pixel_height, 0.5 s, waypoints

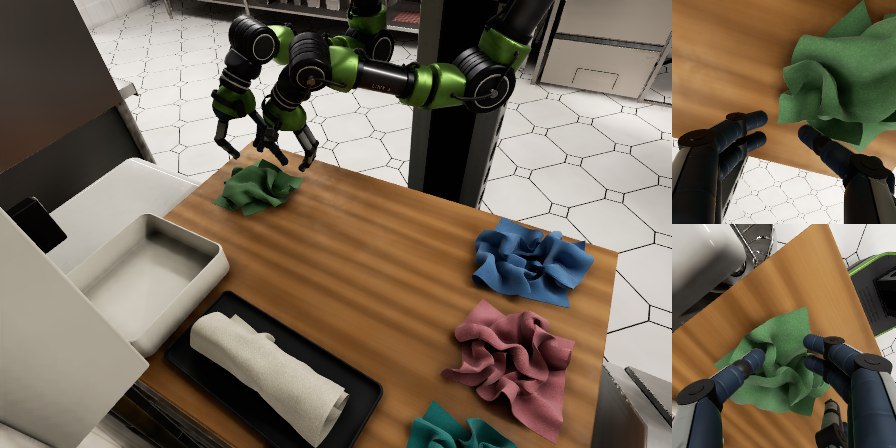R -245 528 759, 0 100 -1, 85 1 53, 38, tips 0 -28 146, 12 27 147, -12 27 146. L -134 534 707, 1 100 -2, -95 2 32, 30, tips 0 23 145, 12 -24 146, -12 -25 146. Base. Camera 600, -5 72 69, 100 7 0

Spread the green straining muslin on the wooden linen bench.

R250152049502502499501t500499500i500500500m500500500 L289164046501502499504t500503501i500499500m500499500 B500500500
